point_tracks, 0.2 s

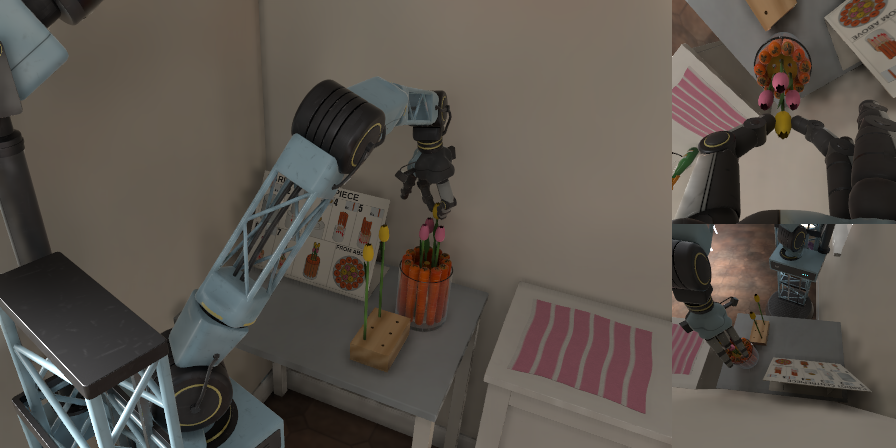R 254 -43 1491, 18 79 59, -44 -47 76, 18, tips 0 -23 175, 30 105 172, 0 19 178, -30 95 176. Base. Camera 1806, 2 -86 -51
0: (431.4, 166.3, 1.420)
1: (439.8, 209.7, 1.476)
2: (431.0, 202.9, 1.505)
3: (0.000, -0.023, 0.175)
4: (0.030, 0.105, 0.172)
5: (0.000, 0.019, 0.178)
6: (-0.030, 0.095, 0.176)
base: (0.000, 0.000, 0.000)

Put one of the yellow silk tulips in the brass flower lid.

0: (431.4, 166.3, 1.420)
1: (440.1, 210.0, 1.475)
2: (430.7, 202.6, 1.506)
3: (0.000, -0.025, 0.175)
4: (0.030, 0.103, 0.173)
5: (0.000, 0.021, 0.178)
6: (-0.030, 0.094, 0.176)
